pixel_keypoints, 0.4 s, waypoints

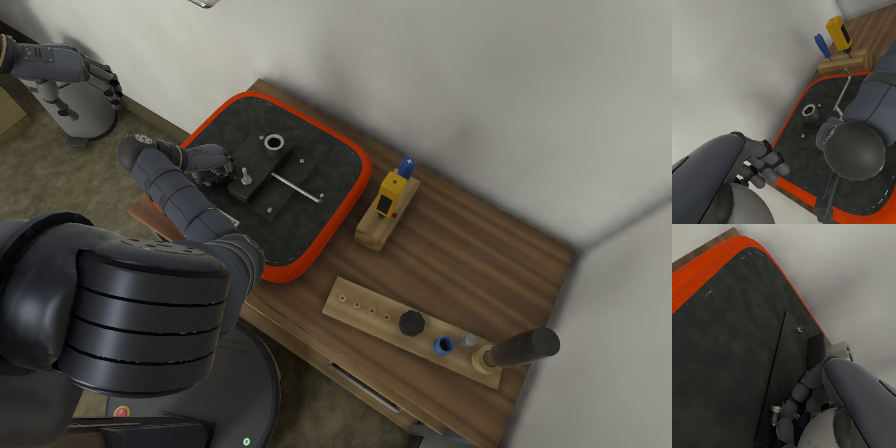R -262 -102 955, 26 56 79, 67 -69 27, 0, tips 18 41 106, 19 53 107, 7 44 68, -10 41 60, -22 41 55. L -439 -211 737, 3 39 92, -93 35 -11, 61, tips 15 -9 125, 21 -85 126, 4 -85 125, -12 -86 122, -27 -88 109. Base. Camera 902, 6 -43 -90

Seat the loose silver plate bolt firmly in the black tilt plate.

R359377499379435502386428501t500503499i501497499m500500499r500500499l500500499 L213249500t500500500i500499500m500500500r500500500l500500500 B500500500
